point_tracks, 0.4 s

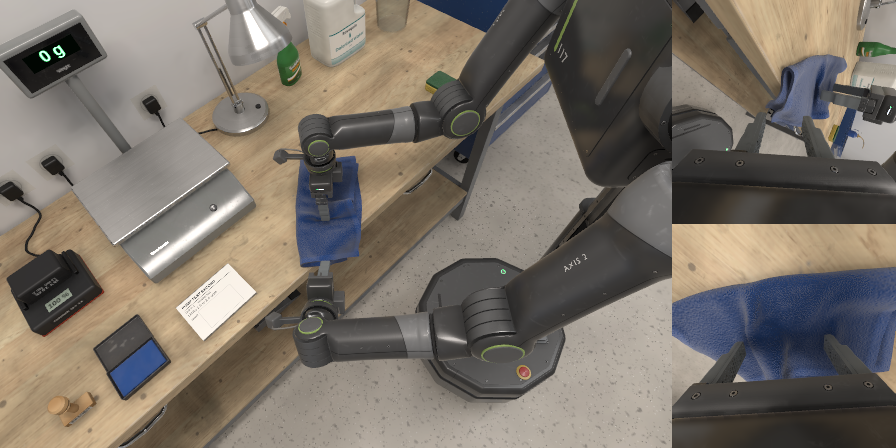R -24 -64 981, 8 54 84, 3 -84 54, 100. L -22 114 874, 6 -41 91, -5 -91 -41, 46. Camera 1743, -8 -51 -85
0: (319.9, 164.1, 0.880)
1: (324.2, 217.3, 0.948)
2: (326.1, 177.6, 1.013)
10: (319.5, 309.2, 0.765)
11: (323.9, 262.5, 0.861)
12: (325.7, 288.4, 0.888)

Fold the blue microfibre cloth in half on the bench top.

0: (327.1, 134.7, 0.828)
1: (328.4, 187.3, 0.904)
2: (329.7, 161.1, 0.949)
10: (319.9, 309.3, 0.765)
11: (324.3, 262.6, 0.860)
12: (326.1, 288.5, 0.887)
